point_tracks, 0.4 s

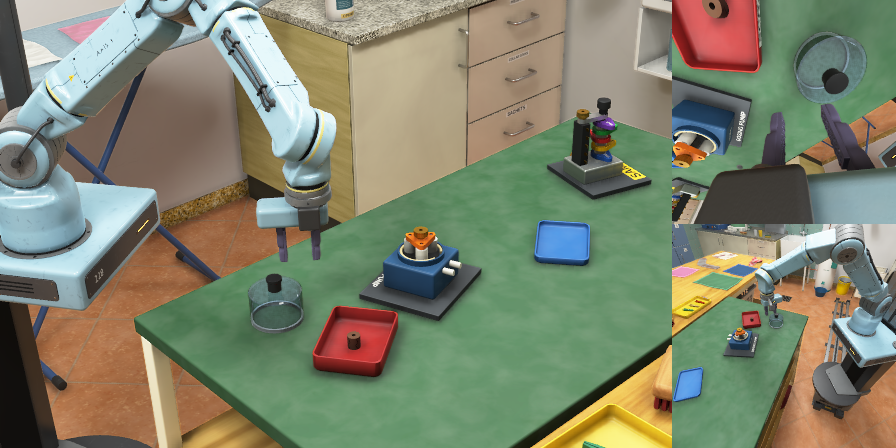R -36 41 1612, 5 87 48, -100 6 -1, 38. Base. Camera 920, -5 -88 -48
0: (306.0, 179.6, 1.554)
1: (329.9, 248.8, 1.612)
2: (292.2, 251.2, 1.612)
base: (0.000, 0.000, 0.000)

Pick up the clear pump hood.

0: (277.0, 187.9, 1.557)
1: (299.0, 252.0, 1.628)
2: (266.7, 263.9, 1.602)
